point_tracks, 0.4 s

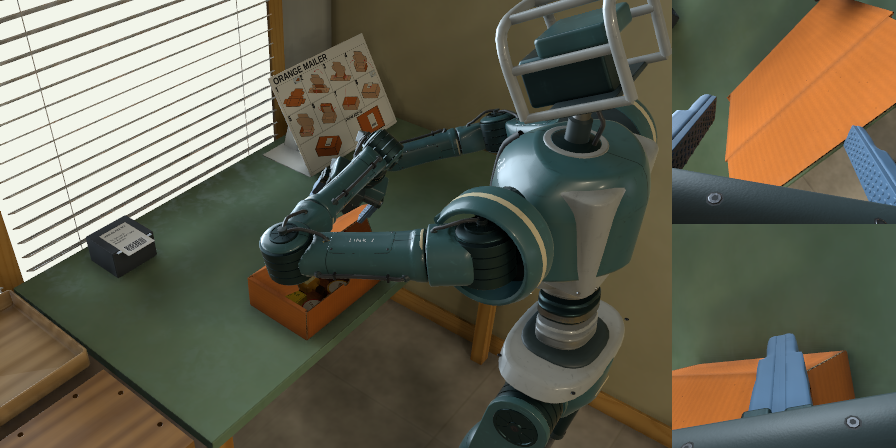R -43 2 1814, -62 67 40, 54 0 84, 0. L 5 -38 1540, -40 48 78, 89 39 21, 102. Base. Camera 1165, 0 -80 -60
0: (348.2, 190.1, 1.766)
1: (315.0, 224.0, 1.806)
2: (319.6, 224.0, 1.823)
10: (361.8, 174.2, 1.446)
11: (363.4, 216.5, 1.553)
12: (310.6, 193.1, 1.527)
base: (0.000, 0.000, 0.000)

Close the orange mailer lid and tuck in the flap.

0: (348.1, 191.3, 1.766)
1: (315.2, 225.5, 1.806)
2: (319.8, 225.4, 1.823)
10: (367.0, 199.2, 1.473)
11: (363.2, 236.2, 1.585)
12: (313.5, 211.6, 1.550)
